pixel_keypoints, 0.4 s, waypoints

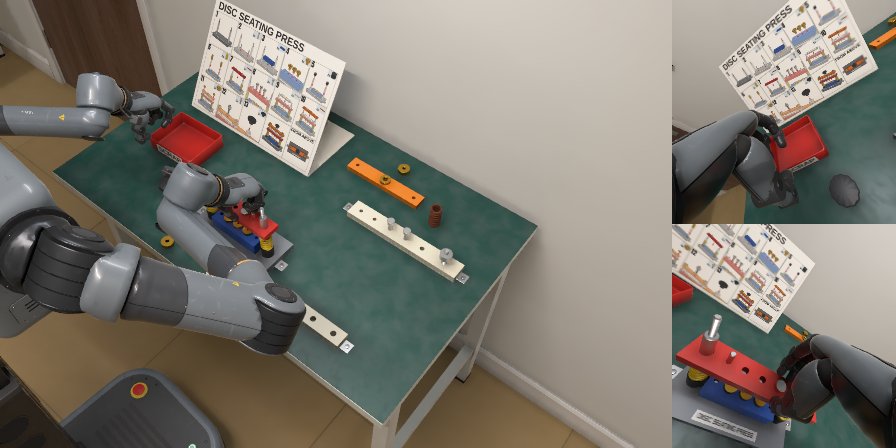R -199 -32 1410, 4 57 82, 72 -58 37, 30, tips 17 23 123, 26 69 124, 6 69 124, -13 40 66. L -424 -216 1536, 0 62 79, -48 69 -54, 19, tips 17 -22 108, 26 -70 109, 6 -44 75, -13 -40 67. Base. Camera 1222, 0 -62 -79

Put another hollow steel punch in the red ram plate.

R402397469403462472419445470t500501500i500500500m500500500r500500501 L308303500315370500325355500t500500500i500500500m500500500r500500499 B500500500
